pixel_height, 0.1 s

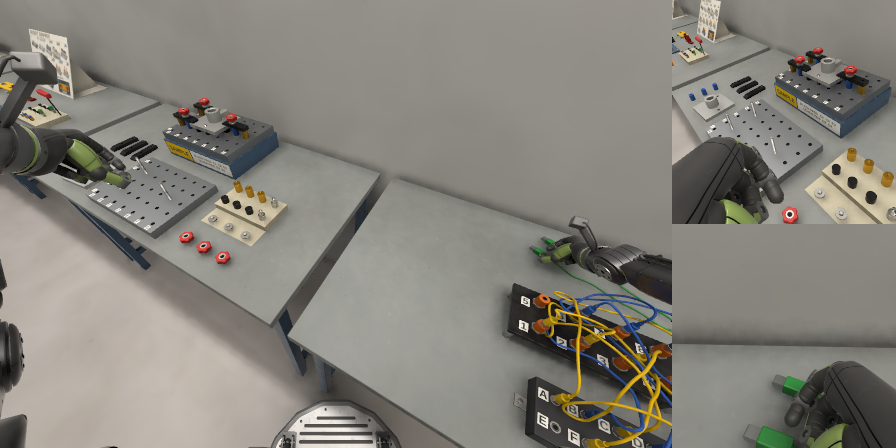R 593 606 430, -29 88 37, 80 1 60, 13, tips 17 27 107, 17 67 108, 6 43 74, -9 40 66, -21 39 59. L -364 279 364, 36 89 30, 65 0 -76, 11, tips 17 -29 106, 17 -66 107, 7 -44 74, -10 -40 66, -21 -39 59. Base. Head 0 48. Camera 618, 0 74 67, 100 0 0

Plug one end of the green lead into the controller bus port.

R541252013500500500501t500500500i500500500m500500500r500500500l500500500 L128175339500500500501t499500500m500500500r500500499l499500500 B500500500 E500500
